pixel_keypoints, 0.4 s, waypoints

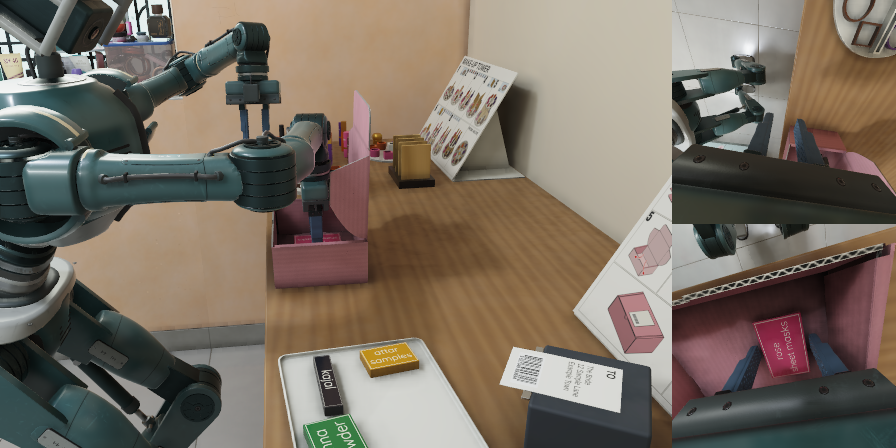R -38 26 1149, 4 93 36, -9 -35 93, 68. L -171 -182 1279, 2 98 20, 100 -2 0, 30. Base. Camera 1259, -3 -93 -36

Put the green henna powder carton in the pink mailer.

R475412491480516490477490495 L417286500 B500500500
